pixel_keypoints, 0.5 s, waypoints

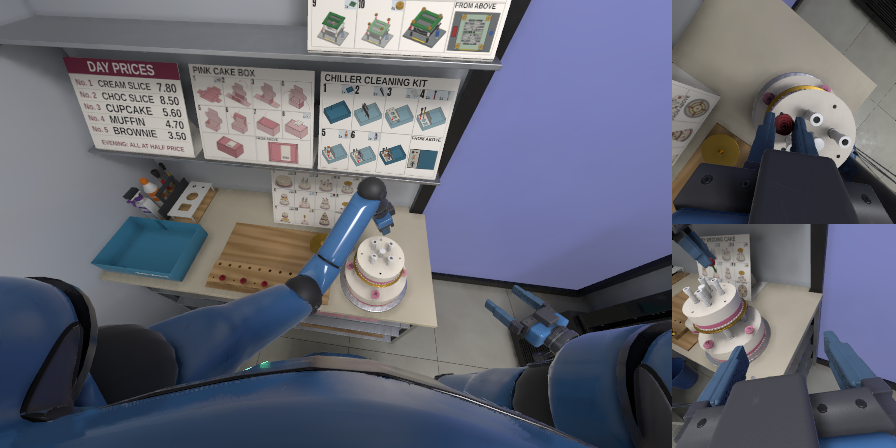R 483 213 644, -36 -45 82, 92 -33 22, 94. L 166 13 779, 32 45 83, 33 77 -54, 23. Base. Camera 940, 0 -58 -82

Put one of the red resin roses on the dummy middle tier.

R713662499651621499680597499 L539490543546517546544510530 B500500500
